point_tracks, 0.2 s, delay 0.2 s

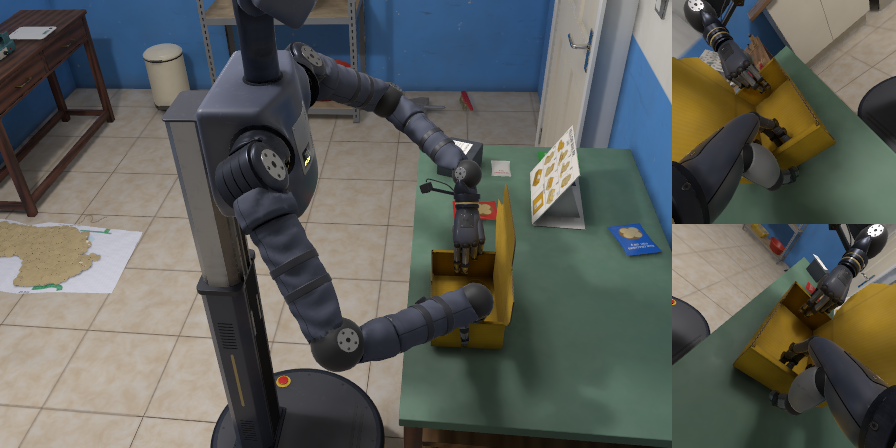R 289 242 1510, 11 79 61, 11 -62 78, 38, tips 15 21 124, 24 73 126, 6 73 125, -10 38 63, -22 39 60. L 316 95 1697, 8 80 59, 11 -60 79, 37, tips 15 -21 125, 24 -73 125, 6 -73 126, -9 -39 66, -22 -40 60. Base. Camera 1987, -6 -80 -60
0: (463.4, 291.3, 1.437)
1: (463.4, 339.4, 1.488)
2: (462.4, 320.5, 1.533)
3: (0.015, 0.021, 0.124)
4: (0.024, 0.073, 0.126)
5: (0.006, 0.073, 0.125)
6: (-0.010, 0.038, 0.063)
7: (-0.022, 0.039, 0.060)
10: (460.8, 222.6, 1.626)
11: (459.0, 253.3, 1.720)
12: (460.0, 267.8, 1.674)
13: (0.015, -0.021, 0.125)
14: (0.024, -0.073, 0.125)
15: (0.006, -0.073, 0.126)
16: (-0.009, -0.039, 0.066)
17: (-0.022, -0.040, 0.060)
base: (0.000, 0.000, 0.000)

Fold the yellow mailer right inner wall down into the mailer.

0: (465.8, 293.6, 1.442)
1: (463.1, 342.2, 1.490)
2: (462.1, 322.9, 1.537)
3: (0.015, 0.019, 0.124)
4: (0.024, 0.074, 0.126)
5: (0.006, 0.075, 0.125)
6: (-0.011, 0.044, 0.080)
7: (-0.021, 0.039, 0.060)
10: (460.7, 223.8, 1.632)
11: (457.8, 253.7, 1.728)
12: (458.7, 269.1, 1.680)
13: (0.015, -0.019, 0.125)
14: (0.024, -0.074, 0.125)
15: (0.006, -0.074, 0.125)
16: (-0.010, -0.039, 0.070)
17: (-0.022, -0.039, 0.060)
